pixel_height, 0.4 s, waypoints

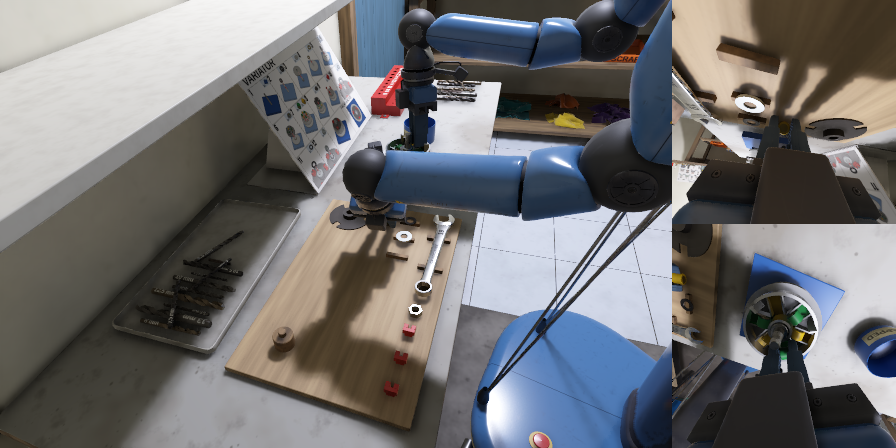R 145 449 843, 2 99 -12, -18 13 98, 13. L 53 515 648, 16 82 55, -96 0 28, 17. Base. Camera 544, -6 62 78, 100 9 0

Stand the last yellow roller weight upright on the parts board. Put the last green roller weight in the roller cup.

R417139093500500500515 L385218029500500500510 B500500500
